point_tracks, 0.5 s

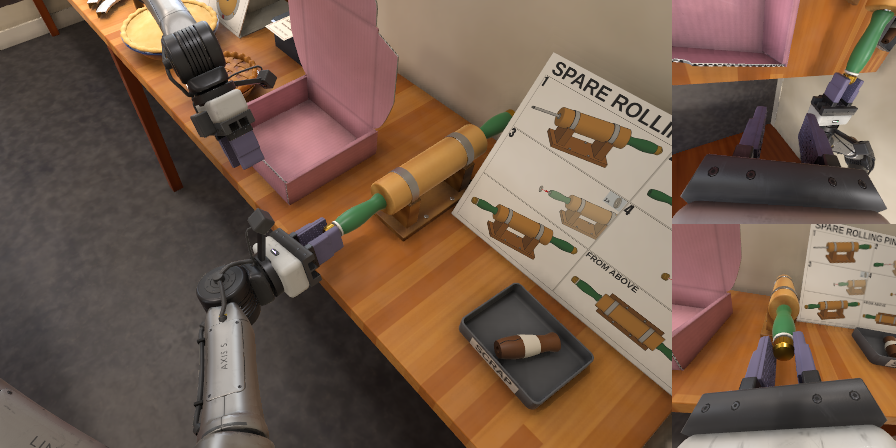R -14 18 736, 78 -51 36, 58 38 -72, 24. L -148 -109 785, 37 85 38, 50 16 -85, 42. Base. Camera 683, -2 -60 -80
0: (260.2, 277.4, 0.693)
1: (318.0, 228.9, 0.752)
2: (334.5, 240.5, 0.720)
10: (209.7, 85.8, 0.740)
11: (251.0, 156.9, 0.759)
12: (238.1, 155.4, 0.811)
base: (0.000, 0.000, 0.000)

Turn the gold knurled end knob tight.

0: (260.5, 277.2, 0.693)
1: (323.2, 228.7, 0.735)
2: (329.3, 239.9, 0.739)
10: (209.8, 85.7, 0.740)
11: (251.1, 156.8, 0.759)
12: (238.2, 155.3, 0.811)
